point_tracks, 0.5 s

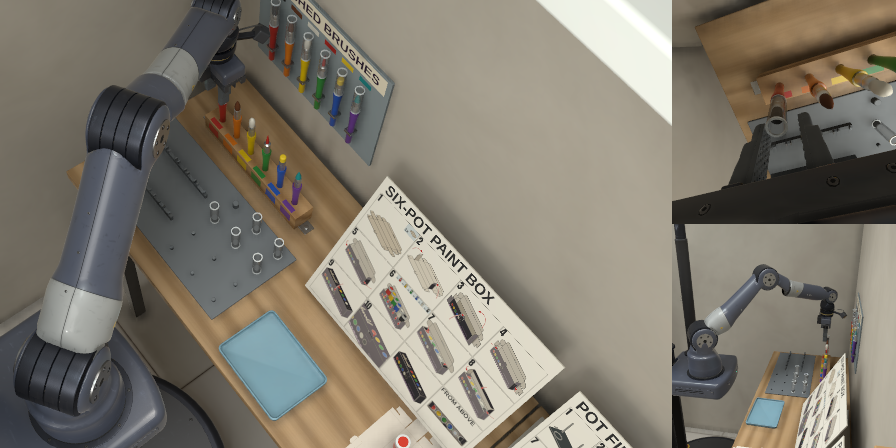R -222 -249 1612, -11 45 89, 64 72 -28, 30. Base. Camera 1509, 11 -44 -89
0: (215.4, 49.8, 1.506)
1: (207.9, 80.8, 1.619)
2: (224.1, 99.0, 1.605)
base: (0.000, 0.000, 0.000)

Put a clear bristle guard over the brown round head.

0: (209.2, 104.9, 1.489)
1: (202.1, 132.2, 1.603)
2: (218.4, 151.1, 1.589)
